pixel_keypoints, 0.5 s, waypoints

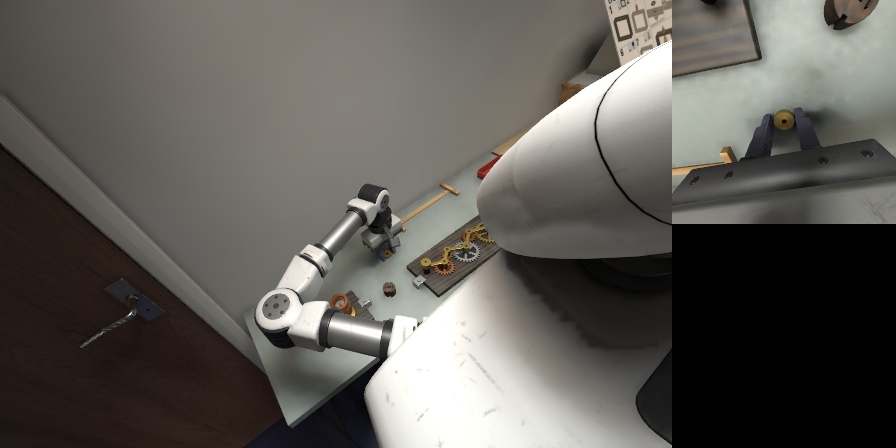R 154 88 927, 27 68 68, -80 56 -24, 30. Base. Camera 746, -26 -69 -68

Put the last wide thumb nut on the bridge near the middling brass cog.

R542494485552533483546539490
